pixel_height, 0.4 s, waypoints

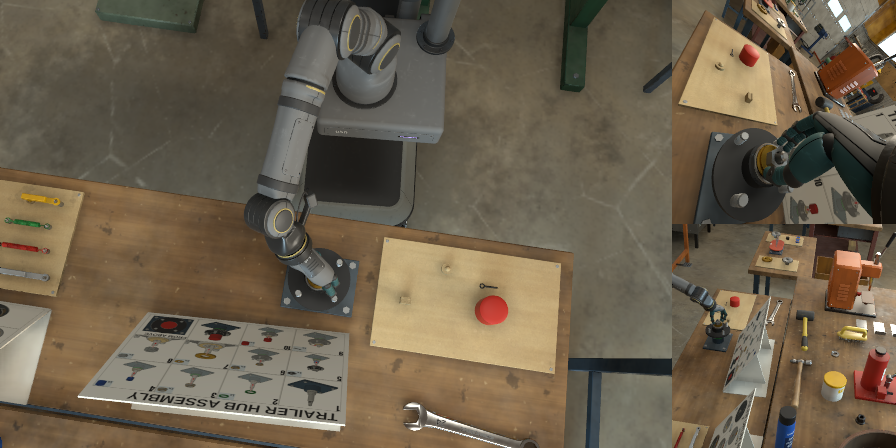R -20 1049 151, -1 100 1, 67 2 -74, 33, tips 13 16 105, 17 62 106, 3 62 105. Base. Camera 1172, 1 97 23, 100 -1 0

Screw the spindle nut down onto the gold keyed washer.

R318274123499443498486t499503500i500488500m500490500 B500500500
